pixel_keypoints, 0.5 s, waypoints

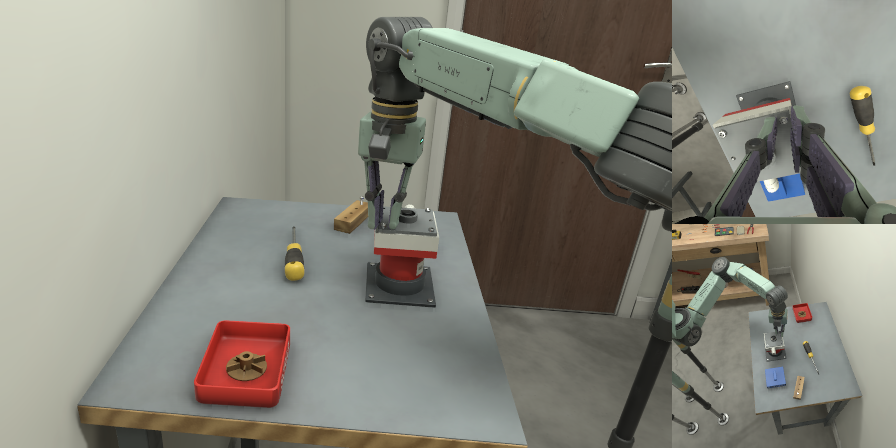R 74 -14 815, -4 90 42, -94 -17 28, 15. Base. Camera 473, 4 -90 -43

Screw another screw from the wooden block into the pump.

R551369500553484511536486488 B500500500
